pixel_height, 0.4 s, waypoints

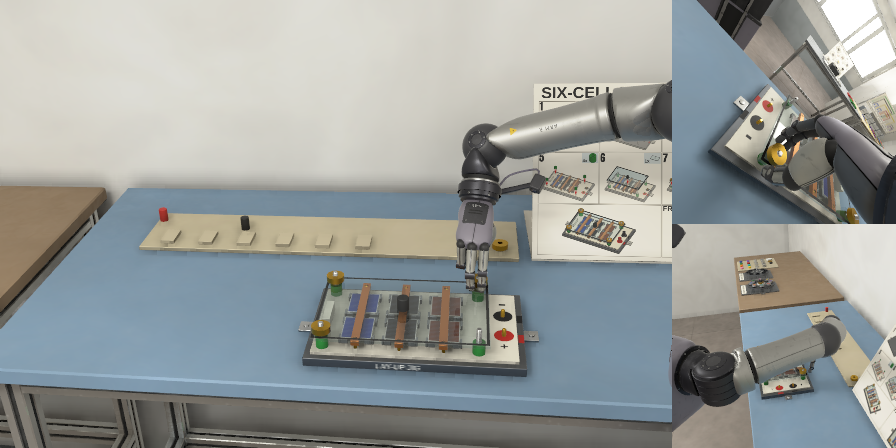R 187 638 1066, -1 100 -2, -31 -3 -95, 32, tips 13 17 104, 20 63 105, 5 61 106, -8 34 51. Base. Camera 694, -2 45 89, 100 5 0

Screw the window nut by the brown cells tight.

R478277056500376499499t500500500i500500500m500500500r500500504 B500500500
